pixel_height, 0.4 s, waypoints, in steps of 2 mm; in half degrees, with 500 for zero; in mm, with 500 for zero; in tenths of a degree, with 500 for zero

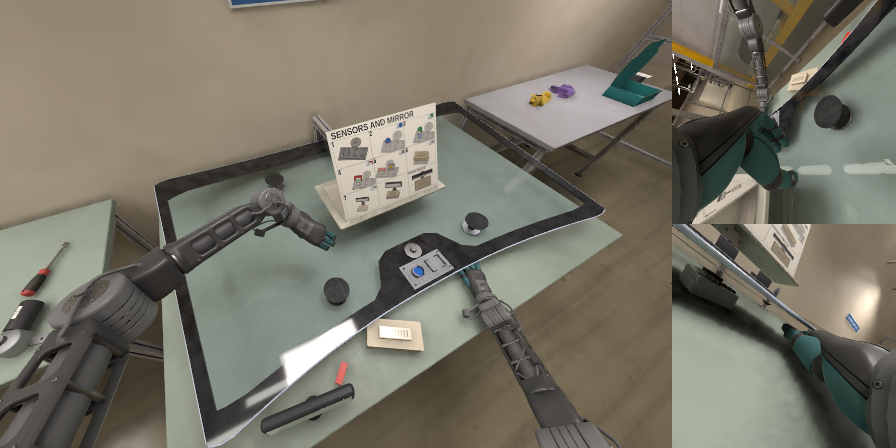R 498 845 371, 2 86 51, 5 -51 86, 28, tips 55 104 74, 27 140 101, 4 153 103, -18 145 97. L -52 614 394, 24 90 35, -83 0 56, 39, tips 15 -20 124, 22 -74 125, 4 -74 125, -13 -75 122. Base. Camera 1654, 0 80 60, 100 0 0

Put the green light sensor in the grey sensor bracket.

R458276401500500500501t501499500i500503497m500500499r500500500 L319240520500500500501t500500500i500499500m500499500r500499500 B500500500
